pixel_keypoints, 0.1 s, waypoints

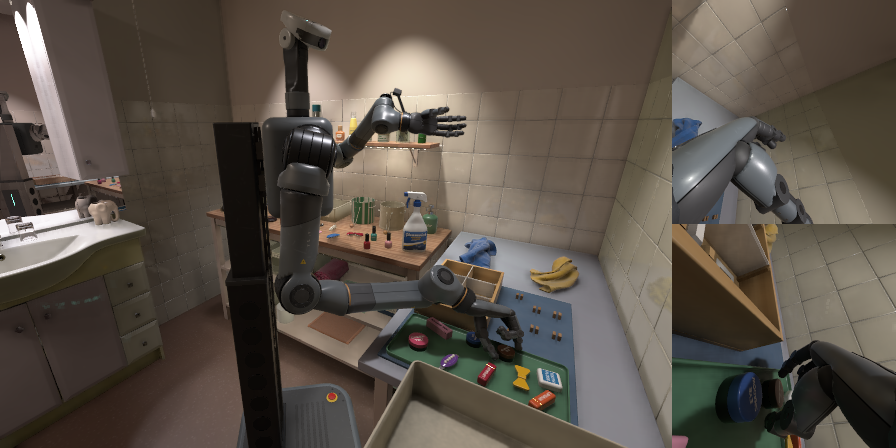R 408 297 723, 30 92 -26, 95 -28 10, 33, tips 17 12 124, 27 80 125, 6 44 75, -13 40 67. L 366 -334 943, 70 9 -71, -71 -8 -70, 96, tips 17 13 122, 29 -106 123, 6 -107 125, -18 -107 121. Base. Camera 552, -1 -95 -32

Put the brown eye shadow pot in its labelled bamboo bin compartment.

R647613502660691502676682502t500500500i500500500m500499500r500500500 L582347500 B500500500
